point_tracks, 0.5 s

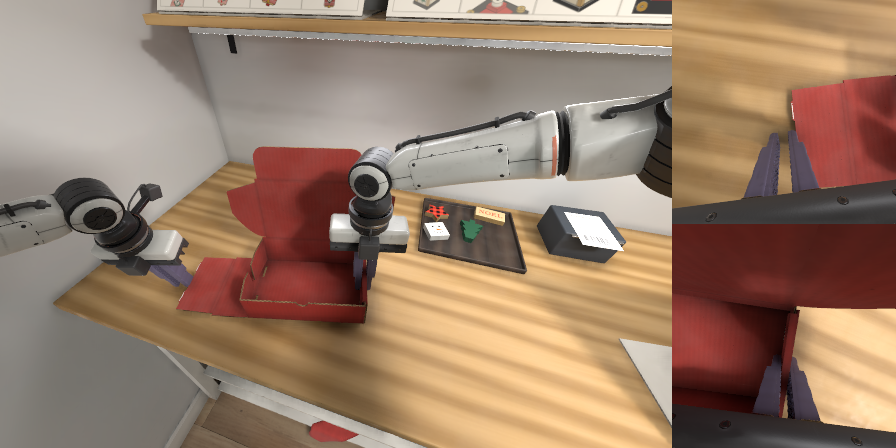R 56 120 552, 0 74 67, 100 3 -4, 9. L -337 121 580, 1 57 82, 100 1 -1, 13. Base. Head 0 42. Camera 493, 0 -74 -67
0: (366.2, 240.7, 0.472)
1: (355.0, 280.7, 0.553)
2: (368.9, 281.3, 0.551)
10: (148.3, 252.4, 0.481)
11: (188.1, 278.6, 0.579)
12: (172.9, 278.4, 0.580)
base: (0.000, 0.000, 0.000)
head: (0.000, 0.733)

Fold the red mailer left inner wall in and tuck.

0: (366.0, 242.9, 0.476)
1: (356.8, 282.6, 0.556)
2: (366.4, 283.1, 0.555)
10: (132.9, 245.3, 0.485)
11: (188.3, 273.7, 0.569)
12: (175.6, 276.1, 0.578)
head: (0.003, 0.731)
